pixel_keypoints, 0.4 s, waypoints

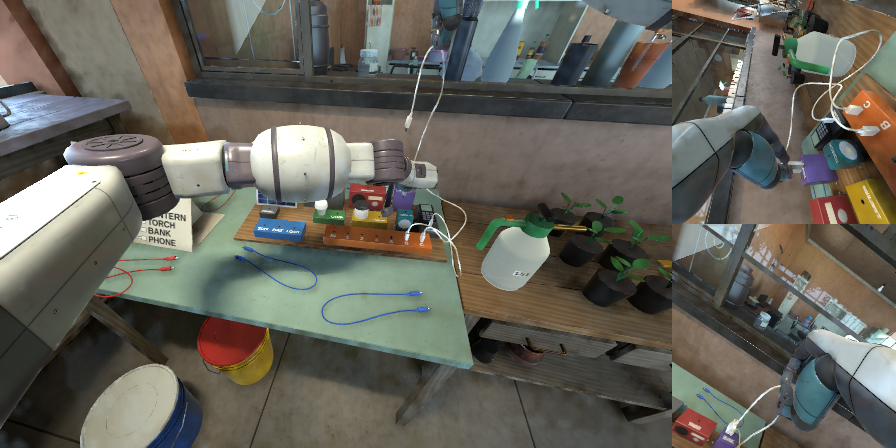R 216 -378 518, 5 52 85, 13 -85 51, 0, tips 24 46 133, 29 63 135, 9 56 79. L 212 -114 724, -2 2 100, -99 13 -2, 0, tips 21 -46 153, 24 -70 155, 9 -54 92. Base. Camera 576, 0 -75 -66

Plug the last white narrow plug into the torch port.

R620138529600251520600242526t501504498i500497498m500500500 L583432513566445512575443510t501491496i501509496m500501496 B501501500
